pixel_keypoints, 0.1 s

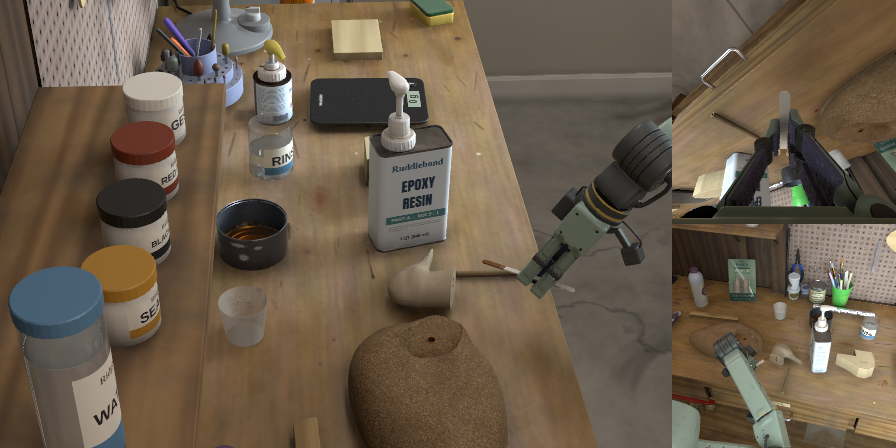R 283 75 1567, -46 65 60, -52 35 -78, 8. Base. Camera 1980, 0 -81 -59

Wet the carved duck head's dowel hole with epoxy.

R759495513711578508708589512 B500500500
